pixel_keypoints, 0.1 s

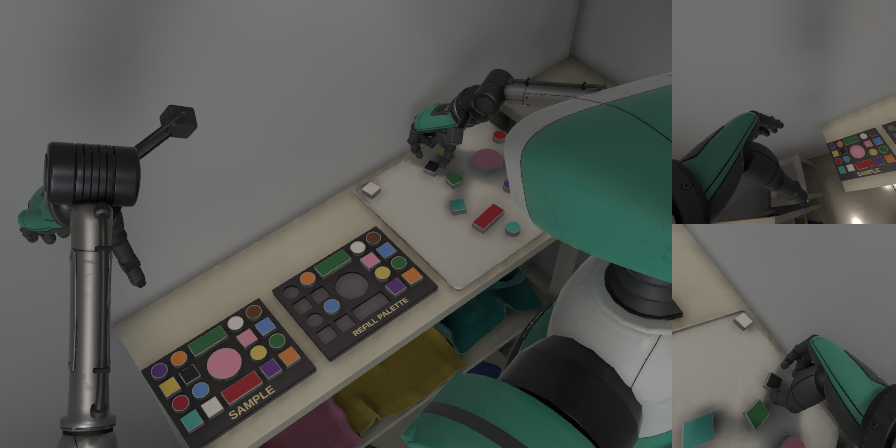R 181 -127 1469, 7 63 77, -84 -39 39, 20, tips 15 22 124, 15 72 125, 6 43 74, -10 40 66, -21 39 59. L -249 26 820, 7 64 77, 74 48 -47, 96, tips 15 12 123, 21 -106 124, 4 -106 125, -13 -107 122, -28 -104 102. Base. Camera 1096, -7 -64 -77

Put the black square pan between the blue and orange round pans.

R595332501604407501583395502t500501500i500499500m500500500r500500500l501500499 L229419500 B500500500
